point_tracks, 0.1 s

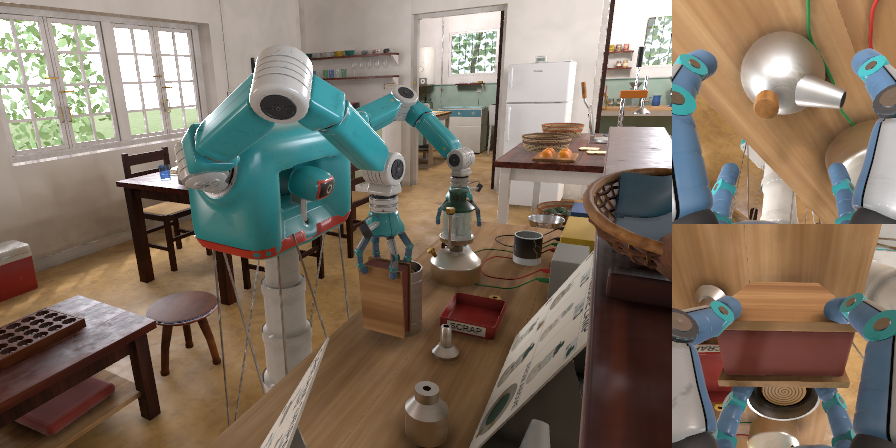R 105 90 1008, 5 95 30, -26 -28 92, 78, tips 0 -47 123, 45 0 123, 0 44 123, -42 0 122. L 411 -6 1569, 4 96 29, 96 5 -29, 118, tips 0 66 123, 65 0 123, 0 -65 123, -65 0 123. Base. Camera 587, -4 -96 -29
0: (382.9, 211.3, 0.972)
1: (392.3, 273.1, 0.963)
2: (376.1, 256.9, 1.053)
3: (0.000, -0.047, 0.123)
4: (0.045, 0.000, 0.123)
5: (0.000, 0.044, 0.123)
6: (-0.042, 0.000, 0.122)
10: (458.6, 186.2, 1.534)
11: (478.7, 222.1, 1.549)
12: (436.4, 220.2, 1.589)
13: (0.000, 0.066, 0.123)
14: (0.065, 0.000, 0.123)
15: (0.000, -0.065, 0.123)
16: (-0.065, 0.000, 0.123)
base: (0.000, 0.000, 0.000)

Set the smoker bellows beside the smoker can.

0: (382.9, 211.3, 0.972)
1: (391.0, 271.8, 0.970)
2: (377.3, 258.0, 1.046)
3: (0.000, -0.024, 0.119)
4: (0.007, 0.001, 0.111)
5: (0.003, 0.008, 0.112)
6: (-0.008, 0.001, 0.111)
10: (458.6, 186.2, 1.534)
11: (478.7, 222.1, 1.549)
12: (436.3, 220.1, 1.589)
